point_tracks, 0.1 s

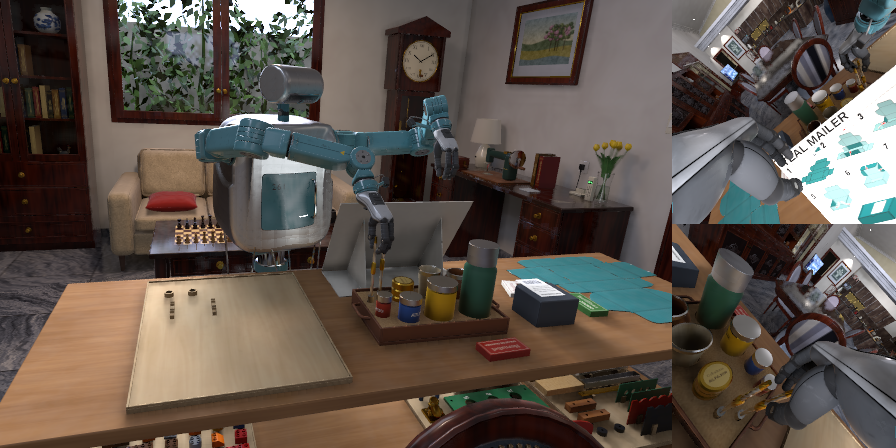R 105 57 1196, -8 96 27, 43 28 -86, 27, tips 15 26 124, 23 68 125, 6 67 125. L 332 -156 1460, -5 96 28, -37 -28 89, 28, tips 15 -26 124, 23 -68 126, 7 -68 125. Base. Camera 1391, 6 -96 -28
0: (381.5, 199.3, 1.164)
1: (372.0, 242.5, 1.216)
2: (381.2, 248.3, 1.176)
3: (0.015, 0.026, 0.124)
4: (0.023, 0.068, 0.125)
5: (0.006, 0.067, 0.125)
10: (446.8, 133.5, 1.426)
11: (437.8, 171.3, 1.481)
12: (446.6, 174.2, 1.439)
13: (0.015, -0.026, 0.124)
14: (0.023, -0.068, 0.126)
15: (0.007, -0.068, 0.125)
base: (0.000, 0.000, 0.000)

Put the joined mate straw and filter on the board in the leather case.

0: (381.5, 181.4, 1.151)
1: (371.7, 225.9, 1.203)
2: (381.0, 231.1, 1.163)
4: (0.024, 0.067, 0.126)
5: (0.006, 0.068, 0.125)
10: (446.8, 133.6, 1.426)
11: (437.8, 171.4, 1.481)
12: (446.6, 174.2, 1.439)
